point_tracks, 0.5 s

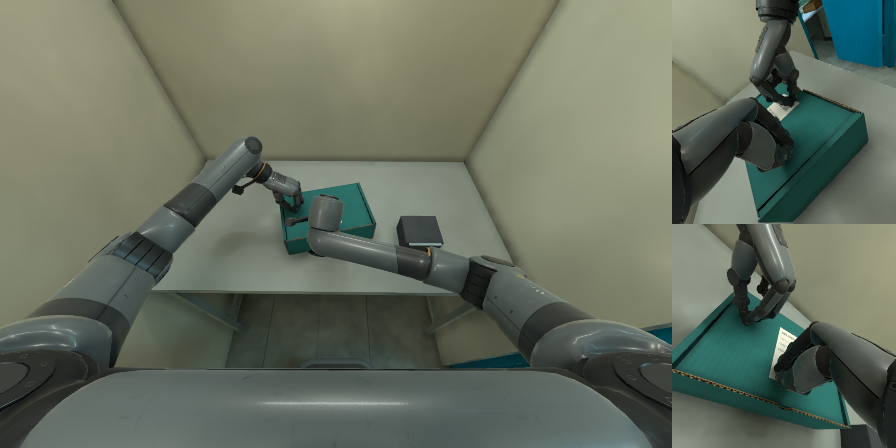R -43 -11 718, 0 53 85, -4 -85 53, 0, tips 15 39 123, 24 50 124, 6 49 123, -13 41 61. L -143 -50 744, 10 63 77, -99 2 10, 0, tips 17 -42 121, 24 -53 125, 6 -49 123, -13 -41 61. Base. Head 0 54. Camera 679, 0 -58 -81
0: (319.4, 195.7, 0.616)
1: (321.7, 222.2, 0.713)
2: (321.6, 216.9, 0.723)
3: (0.015, 0.039, 0.123)
4: (0.024, 0.050, 0.124)
5: (0.006, 0.049, 0.123)
6: (-0.013, 0.041, 0.061)
10: (282.0, 179.5, 0.652)
11: (289.1, 207.9, 0.745)
12: (295.0, 207.7, 0.743)
13: (0.017, -0.042, 0.121)
14: (0.024, -0.053, 0.125)
15: (0.006, -0.049, 0.123)
16: (-0.013, -0.041, 0.061)
base: (0.000, 0.000, 0.000)
head: (0.001, 0.949)

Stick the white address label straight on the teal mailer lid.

0: (325.7, 187.3, 0.634)
1: (327.0, 214.1, 0.731)
2: (326.9, 209.1, 0.741)
3: (0.018, 0.046, 0.122)
4: (0.024, 0.048, 0.123)
5: (0.006, 0.048, 0.123)
6: (-0.014, 0.041, 0.061)
10: (282.2, 179.7, 0.654)
11: (289.2, 208.1, 0.746)
12: (295.1, 207.9, 0.744)
13: (0.017, -0.042, 0.120)
14: (0.024, -0.051, 0.124)
15: (0.006, -0.051, 0.125)
